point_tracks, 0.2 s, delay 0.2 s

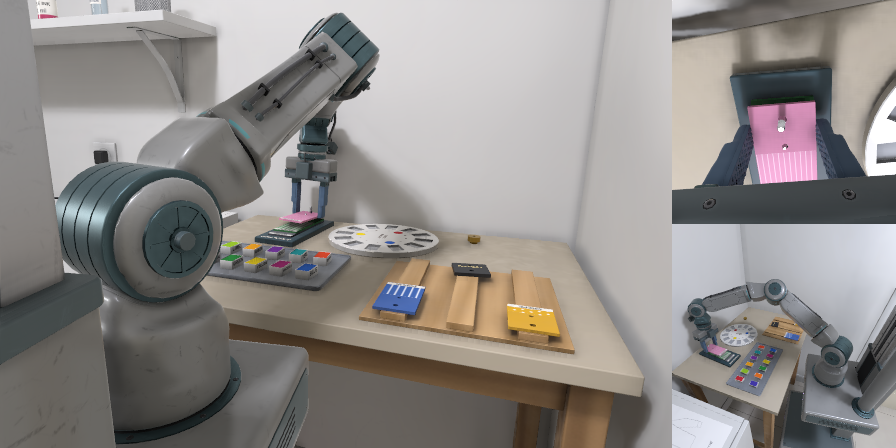R -63 -31 1039, -7 98 21, 91 15 -38, 54. Base. Camera 255, 1 -97 -23
0: (310.8, 157.6, 1.014)
1: (293.7, 207.5, 1.053)
2: (322.1, 211.9, 1.025)
base: (0.000, 0.000, 0.000)

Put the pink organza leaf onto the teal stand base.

0: (307.4, 162.2, 1.014)
1: (295.0, 212.7, 1.054)
2: (320.0, 215.5, 1.029)
